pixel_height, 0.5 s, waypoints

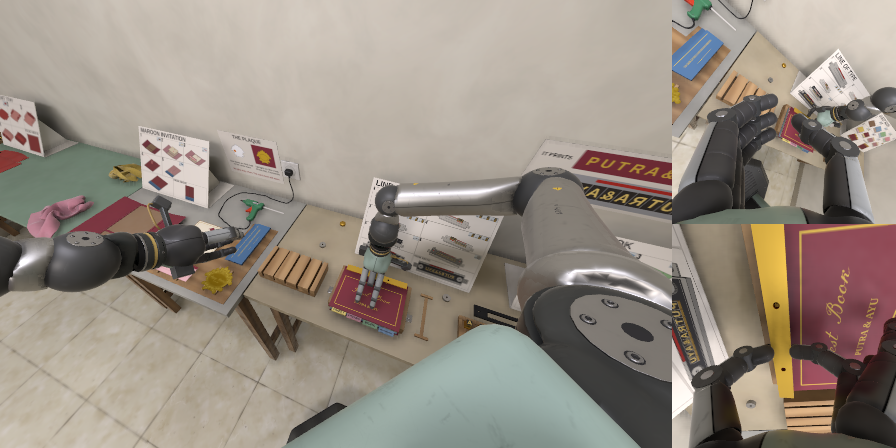R 124 679 409, 0 100 0, -37 0 -93, 15, tips 0 -20 130, 23 103 128, 0 13 130, -23 99 132. L -227 395 332, 43 60 67, 84 -55 -5, 16, tips 0 18 144, 23 -16 147, 0 -16 147, -23 -16 146. Base. Head -26 46. Camera 756, 0 72 69, 100 0 0

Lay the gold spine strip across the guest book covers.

R372276072501499500485t500509496i500499501m500489494r500500500 L230237361500500500501t500501500i500500500m500499500r500500500 B500500500 E501500
